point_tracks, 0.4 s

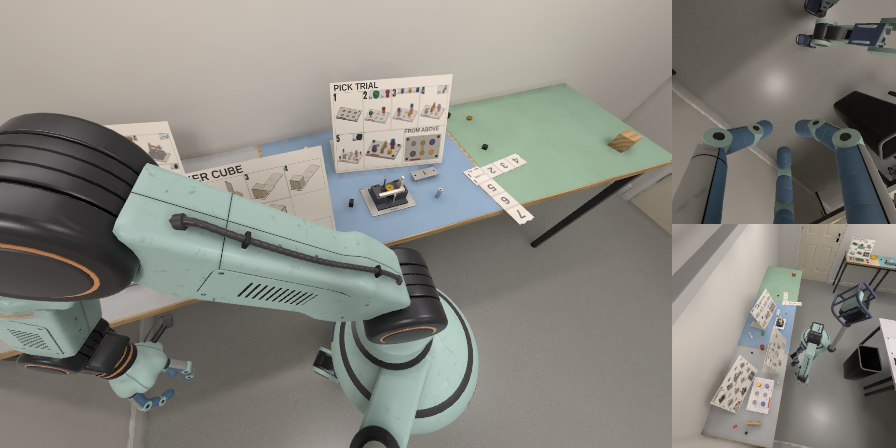R -356 346 558, 19 67 72, 69 43 -58, 31, tips 0 -23 146, 20 11 146, -20 12 146. Base. Head -63 57. Camera 707, 0 -54 -84
0: (133.0, 364.6, 0.472)
1: (170.7, 370.5, 0.573)
2: (178.1, 388.5, 0.543)
3: (0.000, -0.023, 0.146)
4: (0.020, 0.011, 0.146)
5: (-0.020, 0.012, 0.146)
base: (0.000, 0.000, 0.000)
head: (-1.098, 1.000)

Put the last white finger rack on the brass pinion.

0: (124.8, 325.1, 0.432)
1: (154.3, 337.9, 0.533)
2: (159.2, 360.0, 0.504)
3: (0.000, -0.024, 0.146)
4: (0.021, 0.012, 0.146)
head: (-1.096, 1.000)
